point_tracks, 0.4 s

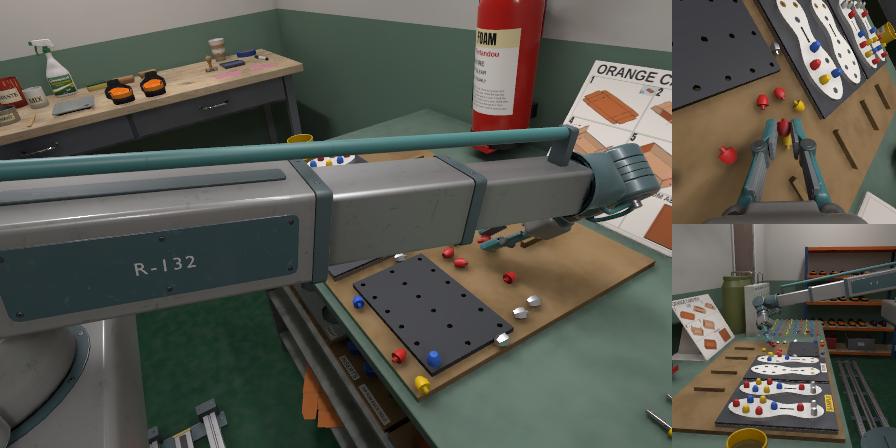R 274 25 750, -49 39 78, 2 -89 46, 17. Base. Camera 525, -12 -83 -54
0: (549.3, 208.9, 0.657)
1: (490.9, 246.4, 0.742)
2: (487.8, 227.4, 0.759)
base: (0.000, 0.000, 0.000)

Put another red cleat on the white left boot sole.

0: (530.0, 178.2, 0.704)
1: (485.1, 214.8, 0.801)
2: (477.7, 207.1, 0.802)
